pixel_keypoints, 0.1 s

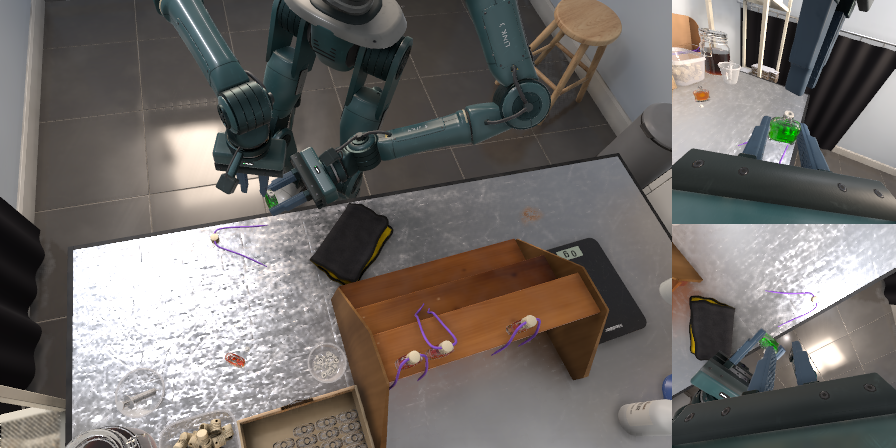R -150 -69 807, -10 45 89, -99 -11 -6, 24. L -127 -46 866, -88 47 -6, -46 -81 36, 37. Camera 883, 10 -45 -89

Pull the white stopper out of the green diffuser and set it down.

R432385520446446516423439519 L488421500430450498440478502
